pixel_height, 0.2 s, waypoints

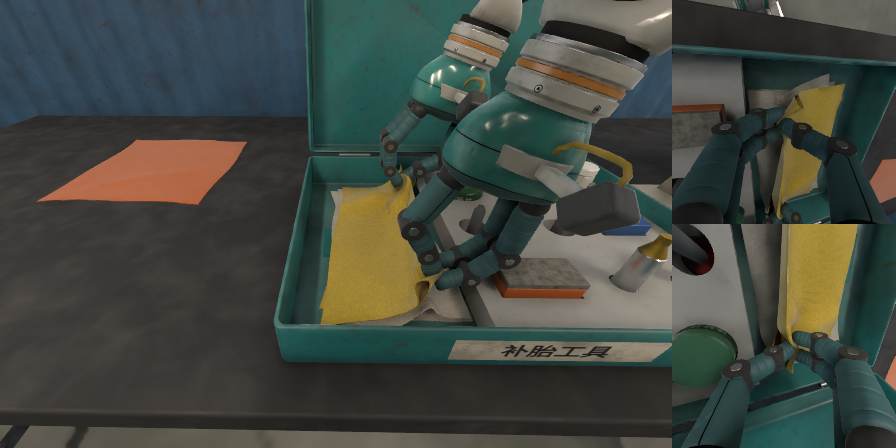R 100 186 353, -29 96 1, -96 -29 1, 0, tips 0 4 141, 12 16 144, -12 18 145. L 91 187 183, -27 96 0, -96 -27 1, 0, tips 0 3 140, 12 -7 144, -12 -7 144. Base. Head -26 37. Camera 234, 0 61 80, 100 0 0

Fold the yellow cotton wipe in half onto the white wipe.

R404170057500500499500t500520485i500483493m500478491 L429257057500500501500t500483489i500518491m500517491 B500500500
